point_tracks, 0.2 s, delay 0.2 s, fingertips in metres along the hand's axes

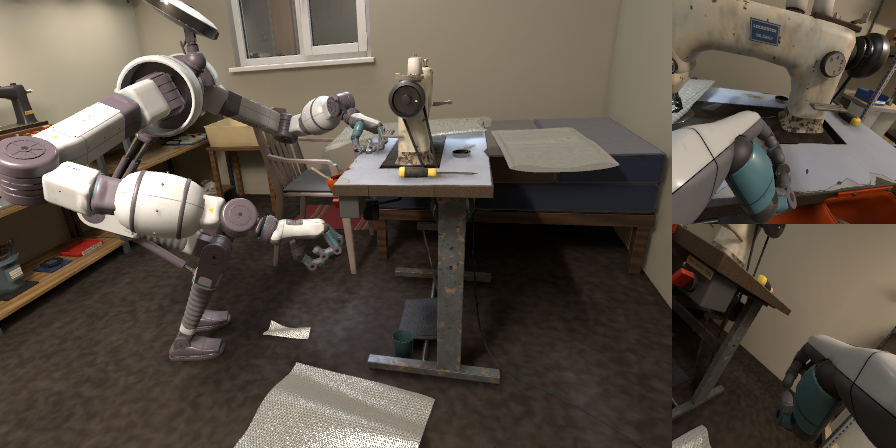R -17 98 1092, 49 79 37, 87 -48 -13, 0, tips 24 44 133, 27 73 136, 8 54 93. L 118 -251 1525, -4 95 -32, -98 3 21, 9, tips 24 -36 133, 26 -75 136, 9 -54 93. Base. Camera 1132, -8 -92 -39
0: (303.4, 224.5, 1.048)
1: (324.8, 264.1, 1.094)
2: (331.8, 260.4, 1.091)
3 thumb: (0.024, 0.044, 0.133)
4 index: (0.027, 0.073, 0.136)
5 middle: (0.008, 0.054, 0.093)
10: (369.3, 121.4, 1.564)
11: (364.8, 151.5, 1.528)
12: (373.0, 151.0, 1.522)
13 thumb: (0.024, -0.036, 0.133)
14 index: (0.026, -0.075, 0.136)
15 middle: (0.009, -0.054, 0.093)
base: (0.000, 0.000, 0.000)

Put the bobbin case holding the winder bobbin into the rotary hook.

0: (303.5, 224.5, 1.048)
1: (324.9, 264.1, 1.094)
2: (331.8, 260.4, 1.091)
3 thumb: (0.025, 0.045, 0.133)
5 middle: (0.008, 0.055, 0.092)
10: (369.3, 121.5, 1.564)
11: (366.0, 151.5, 1.527)
12: (371.7, 151.1, 1.523)
13 thumb: (0.025, -0.042, 0.132)
14 index: (0.028, -0.071, 0.134)
15 middle: (0.009, -0.054, 0.086)
